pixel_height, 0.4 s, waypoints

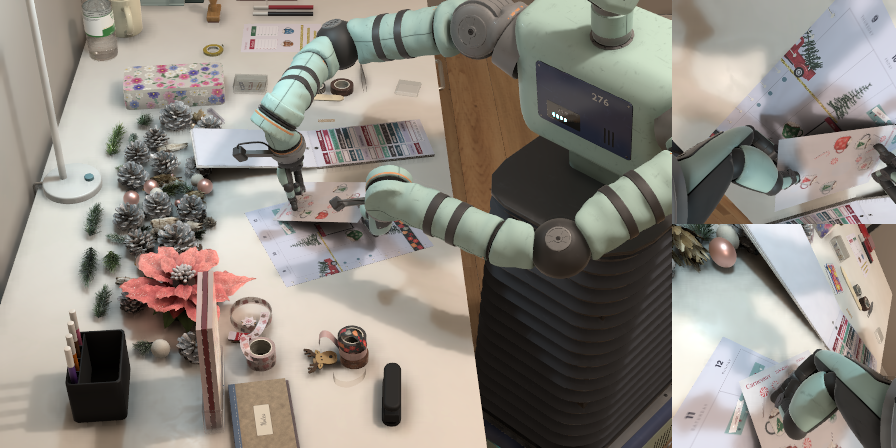R -68 1280 1584, 17 88 -44, 11 43 90, 0, tips 18 37 68, 15 37 104, 5 37 63. L 51 1252 1548, -35 26 90, -35 -93 14, 0, tips 14 -33 104, 20 -40 105, 3 -42 104. Camera 1300, 0 64 77, 100 0 0

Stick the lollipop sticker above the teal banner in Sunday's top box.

R293207017500501500500t500500500i499505502m500500500 L361205048500500500500t503484494i497510495m501504498
